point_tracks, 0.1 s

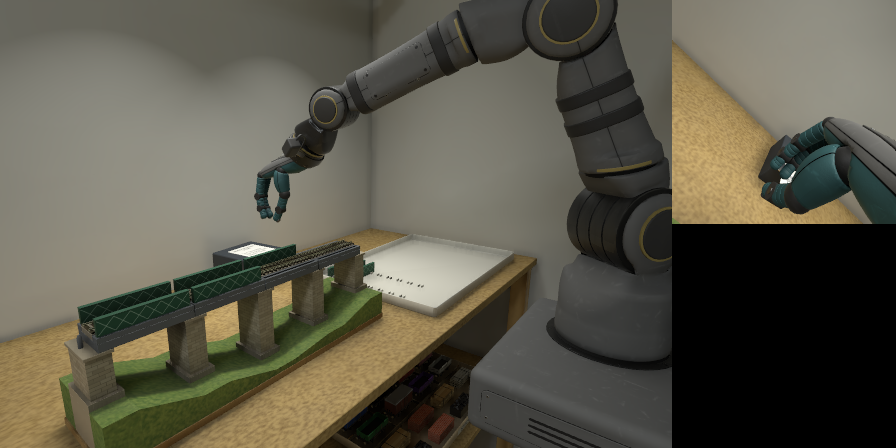R -113 -18 718, -12 97 22, -77 -23 60, 14, tips 12 26 104, 18 53 106, 4 53 105. Base. Camera 1181, -1 -97 -23
0: (276.4, 143.5, 0.692)
1: (277.3, 214.8, 0.708)
2: (264.0, 210.6, 0.729)
3: (0.012, 0.026, 0.104)
4: (0.018, 0.053, 0.106)
5: (0.004, 0.053, 0.105)
base: (0.000, 0.000, 0.000)

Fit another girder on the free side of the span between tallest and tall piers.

0: (291.4, 155.5, 0.750)
1: (290.9, 221.1, 0.767)
2: (278.3, 216.6, 0.788)
4: (0.018, 0.054, 0.106)
